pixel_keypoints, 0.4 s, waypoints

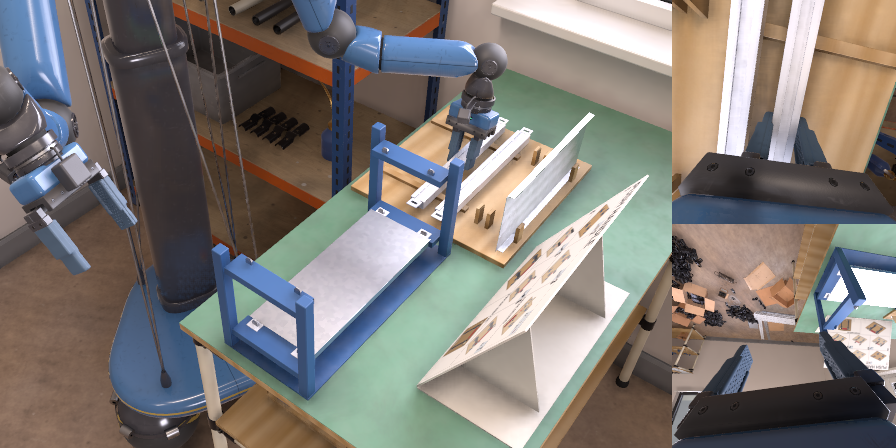R -306 22 1006, 51 80 33, 37 -55 75, 94. L 271 -139 1667, -16 84 52, -79 -43 44, 32. Camera 1070, 1 -73 -68

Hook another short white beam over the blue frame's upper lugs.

R210410501239561501292488500 L642297477624373474632378482
